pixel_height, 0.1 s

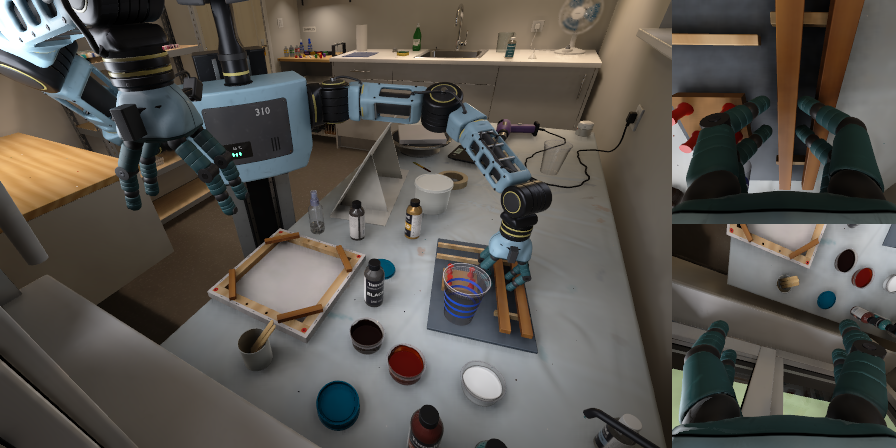R -204 194 360, 0 100 0, 99 0 -17, 112, tips 19 -66 131, 19 66 131, -19 66 131, -19 -66 131. L 358 567 554, 0 100 0, 95 0 -32, 28, tips 19 22 131, 19 -22 131, -19 -21 131, -19 22 131. Base. Camera 602, -3 57 82, 100 6 0

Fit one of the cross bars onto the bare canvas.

R186194408i500500500m500500500 L498279032500500500499i500500500m500500500r500500500 B500500500
